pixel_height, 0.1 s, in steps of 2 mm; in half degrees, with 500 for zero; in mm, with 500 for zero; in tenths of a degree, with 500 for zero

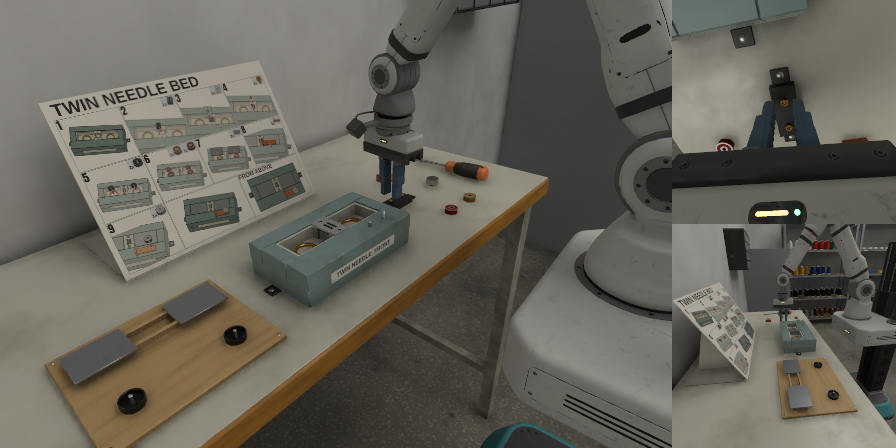R 95 387 818, 0 100 0, -66 0 75, 19. Base. Camera 1229, -2 49 87, 100 4 0

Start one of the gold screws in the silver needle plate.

R390190420500458500500
